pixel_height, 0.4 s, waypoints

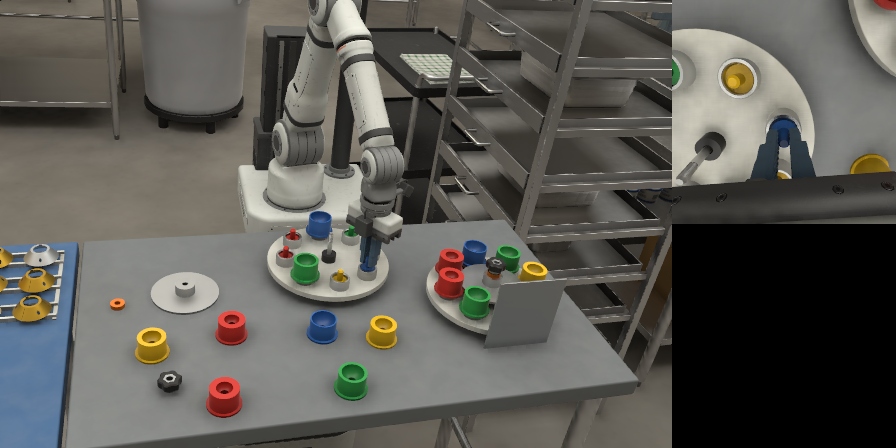R 150 837 1239, 0 100 0, 74 0 -67, 11. Base. Camera 912, 5 52 85, 100 -10 0

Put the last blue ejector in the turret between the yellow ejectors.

R367261065500500500489 B500500500
